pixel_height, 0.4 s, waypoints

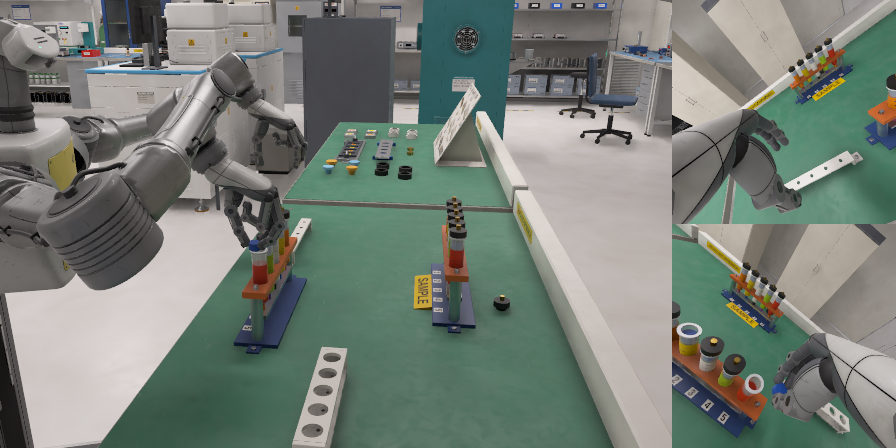R -137 369 982, 0 100 1, 100 0 -3, 12, tips 16 35 134, 26 62 135, 6 64 134, -11 47 60. L -138 345 1444, 0 100 1, -100 0 6, 69, tips 12 -8 134, 26 -93 136, 7 -94 136, -11 -44 71. Base. Camera 567, 0 33 94, 100 0 0

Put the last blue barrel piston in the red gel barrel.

R258233194499512499488t501520493i498489496m500491496r500500500 L277160223500500500499t500500500i500500500m500501500r500500499 B500500500
